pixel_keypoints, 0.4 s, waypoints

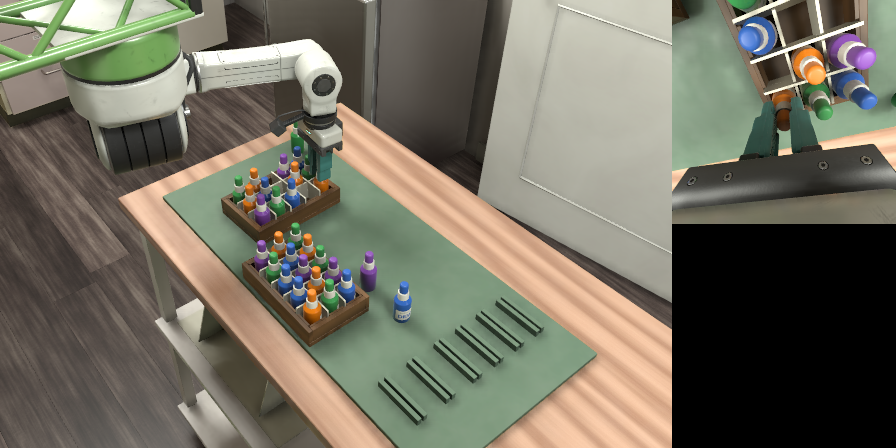R -33 -111 1452, 0 74 67, -55 -56 62, 18. Base. Camera 992, 0 -74 -67

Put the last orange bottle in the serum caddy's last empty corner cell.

R483347500490430497476409503 B500500500
